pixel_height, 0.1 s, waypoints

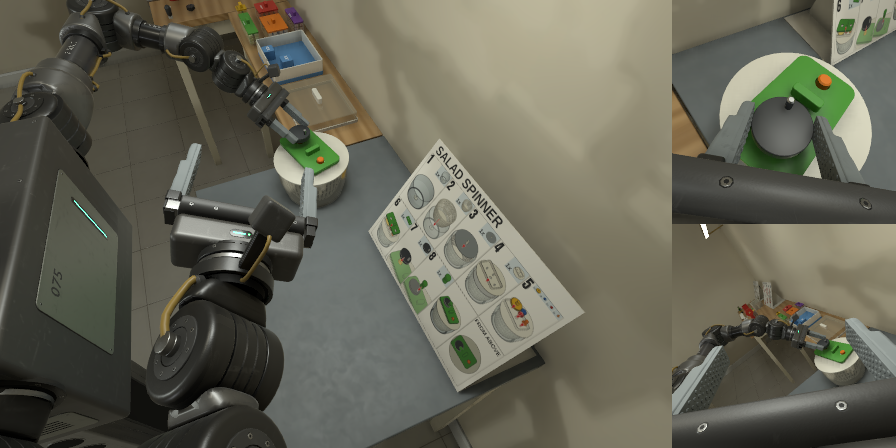R -95 300 290, -2 7 100, 95 31 0, 110. L -108 649 764, 73 60 -31, -40 0 -92, 55. Camera 818, -1 81 59, 100 2 0

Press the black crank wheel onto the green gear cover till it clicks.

R252170519500502500500 L298130169500500500490
